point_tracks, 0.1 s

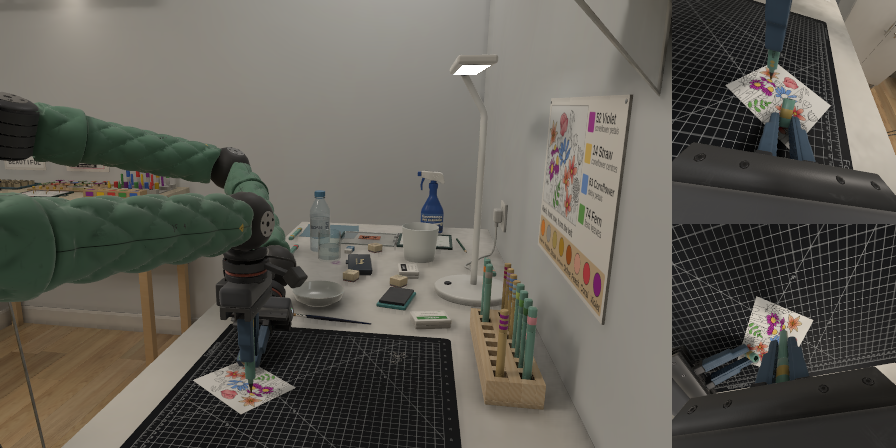R -136 199 825, 0 97 22, -16 22 -96, 12. L -153 237 927, -14 72 -68, -99 -4 16, 15. Base. Camera 457, 0 -97 -22
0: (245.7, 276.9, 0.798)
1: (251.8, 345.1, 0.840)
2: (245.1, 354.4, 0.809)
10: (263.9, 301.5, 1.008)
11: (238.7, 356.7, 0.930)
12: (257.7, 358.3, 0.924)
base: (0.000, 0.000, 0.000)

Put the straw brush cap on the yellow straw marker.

0: (246.9, 275.9, 0.797)
1: (251.7, 345.9, 0.834)
2: (247.5, 351.7, 0.814)
10: (263.9, 302.6, 1.008)
11: (242.9, 358.3, 0.929)
12: (253.7, 359.3, 0.926)
